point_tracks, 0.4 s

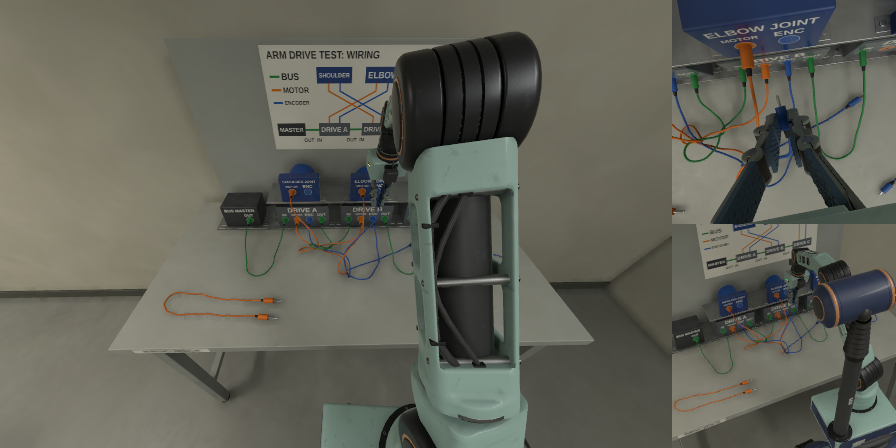R 133 -77 753, -1 55 83, 99 -12 9, 12. Base. Camera 663, 0 -74 -67
0: (383.6, 171.0, 0.653)
1: (372.1, 199.4, 0.752)
2: (381.8, 198.3, 0.755)
base: (0.000, 0.000, 0.000)

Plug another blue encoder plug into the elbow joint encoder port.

0: (386.2, 170.1, 0.702)
1: (376.9, 195.3, 0.804)
2: (382.8, 195.3, 0.804)
